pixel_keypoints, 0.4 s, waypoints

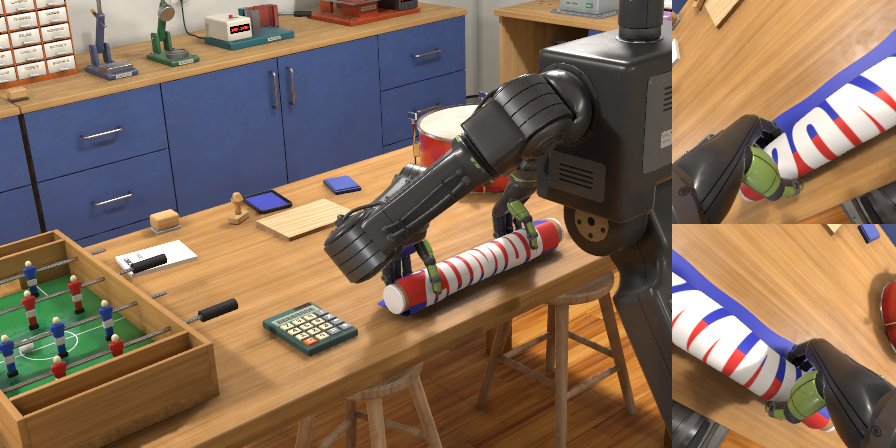R 379 44 1942, 32 95 3, -54 16 83, 54, tips 17 11 125, 21 80 125, 4 80 125, -13 80 122, -27 79 109. L 165 125 1795, 32 95 2, 54 -16 -83, 53, tips 17 -9 124, 22 -76 125, 4 -77 125, -12 -79 122, -26 -79 109. Base. Camera 851, -6 -92 -39

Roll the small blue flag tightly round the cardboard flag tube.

R670451494696533501675536495t499514498i500496500m500496499r500497500l499497500 L570511494598601501578603494t498486499i500505499m500503499r500502500l498503500 B500500500
